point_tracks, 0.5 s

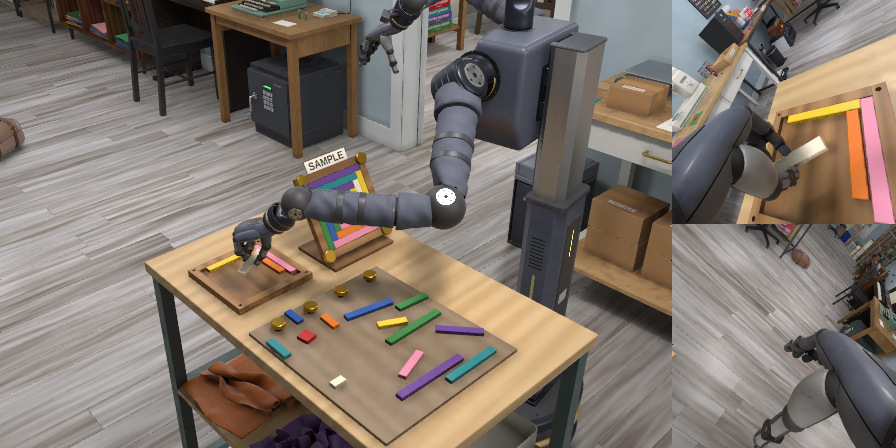R 120 -448 2047, 2 86 51, -76 -32 57, 96, tips 15 -12 123, 21 106 124, 4 106 125, -13 107 122, -28 104 102. L -199 81 1692, -12 83 55, 93 28 -22, 6, tips 15 -31 124, 16 -60 125, 7 -44 67, -10 -41 60, -21 -40 54. Base. Camera 992, -2 -86 -51
0: (378.0, 21.8, 1.986)
1: (394.1, 68.4, 2.014)
2: (361.5, 60.6, 2.080)
3: (0.015, -0.012, 0.123)
4: (0.021, 0.106, 0.124)
5: (0.004, 0.106, 0.125)
6: (-0.013, 0.107, 0.122)
7: (-0.028, 0.104, 0.102)
10: (253.1, 214.7, 1.626)
11: (255.0, 259.2, 1.689)
12: (244.9, 255.9, 1.695)
13: (0.015, -0.031, 0.124)
14: (0.016, -0.060, 0.125)
15: (0.007, -0.044, 0.067)
16: (-0.010, -0.041, 0.060)
17: (-0.021, -0.040, 0.054)
base: (0.000, 0.000, 0.000)

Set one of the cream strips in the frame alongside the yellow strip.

10: (235.3, 214.0, 1.685)
11: (236.2, 255.0, 1.754)
12: (231.2, 250.5, 1.765)
13: (0.015, -0.035, 0.123)
14: (0.016, -0.057, 0.124)
16: (-0.010, -0.041, 0.059)
17: (-0.020, -0.040, 0.055)
